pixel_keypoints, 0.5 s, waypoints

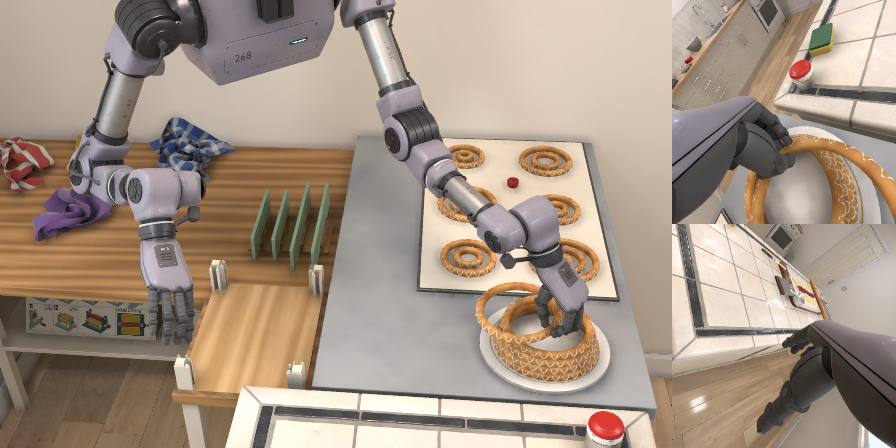R -289 161 1494, -22 87 44, 53 48 -70, 96, tips 15 -12 123, 26 105 124, 5 106 125, -16 106 122, -40 102 103. L 411 195 1645, -7 74 66, -72 -50 48, 9, tips 15 -36 123, 22 -60 125, 5 -59 124, -12 -43 55, -28 -40 51. Base. Camera 1253, -3 -81 -59

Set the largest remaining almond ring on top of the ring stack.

R343549500321609500346665500t500500500i500500500m500500500r500500500 L727585500707646499716655502t502488496i499506498m500504499r500500500l500500500 B532566500
